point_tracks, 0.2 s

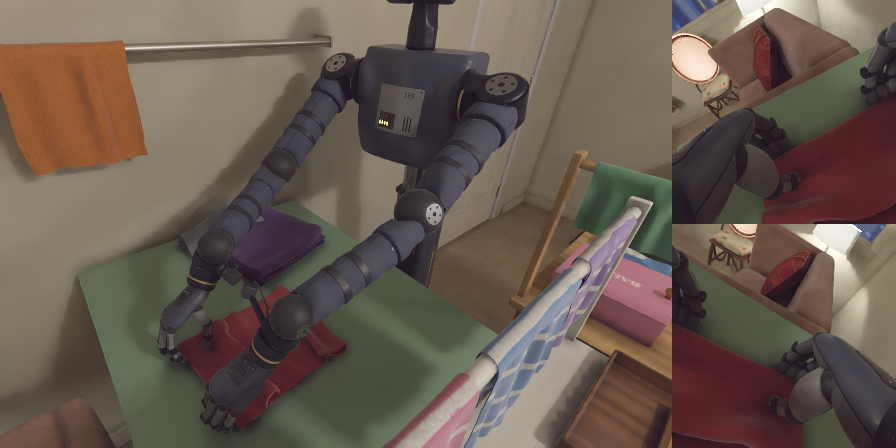R -298 264 731, 10 92 38, -73 33 -60, 34, tips 15 22 124, 21 71 125, 4 72 125, -13 72 121, -28 74 109. L -193 323 640, -18 75 63, 73 -33 60, 35, tips 15 -22 124, 21 -71 125, 4 -72 125, -12 -72 122, -28 -74 110. Base. Camera 1441, 3 -85 -53
0: (177.2, 301.2, 0.686)
1: (205.1, 342.3, 0.748)
2: (179.9, 356.5, 0.715)
3: (0.015, 0.022, 0.124)
4: (0.021, 0.071, 0.125)
5: (0.004, 0.072, 0.125)
6: (-0.013, 0.072, 0.121)
7: (-0.028, 0.074, 0.109)
10: (228.7, 367.7, 0.563)
11: (242.6, 390.5, 0.656)
12: (215.2, 409.5, 0.623)
13: (0.015, -0.022, 0.124)
14: (0.021, -0.071, 0.125)
15: (0.004, -0.072, 0.125)
16: (-0.012, -0.072, 0.122)
17: (-0.028, -0.074, 0.110)
base: (0.000, 0.000, 0.000)

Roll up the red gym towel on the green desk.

0: (176.3, 303.7, 0.688)
1: (205.3, 343.9, 0.750)
2: (180.0, 358.4, 0.718)
4: (0.021, 0.070, 0.125)
5: (0.004, 0.071, 0.125)
10: (228.5, 370.5, 0.566)
11: (243.0, 392.5, 0.659)
12: (216.8, 411.2, 0.627)
15: (0.004, -0.071, 0.125)
16: (-0.012, -0.073, 0.122)
17: (-0.028, -0.073, 0.110)
